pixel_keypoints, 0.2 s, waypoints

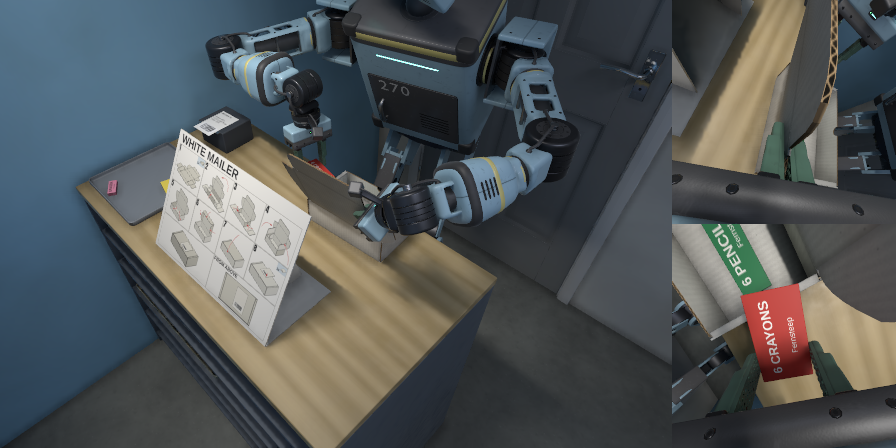R -62 -153 1185, 7 76 64, -83 40 -39, 53. L 54 -23 969, -38 0 93, 61 -75 25, 3. Base. Camera 836, -2 -71 -71

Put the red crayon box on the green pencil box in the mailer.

R490360476504415479485431477 L552481499526478498522487500 B500500500
